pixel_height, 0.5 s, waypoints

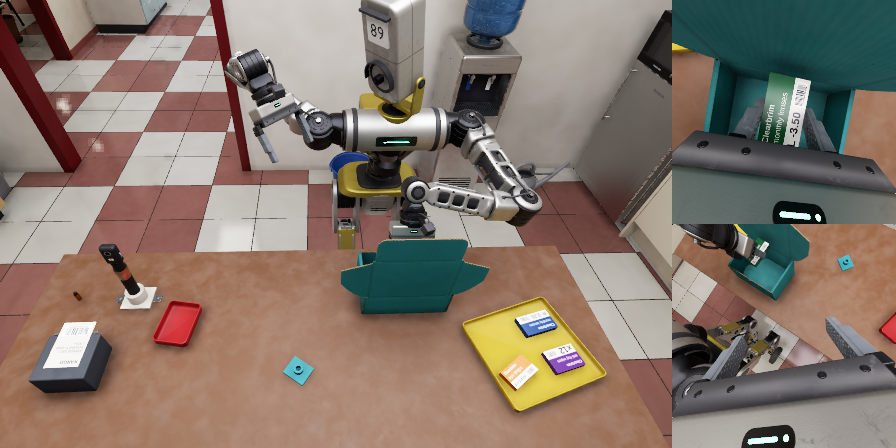R -98 576 815, 42 82 -38, -67 0 -74, 110. L 213 817 629, 1 88 -48, -100 0 -2, 53. Base. Camera 947, 2 72 69, 100 -2 0

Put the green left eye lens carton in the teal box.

R291146371500499500500 L406268124499497499491 B500500500
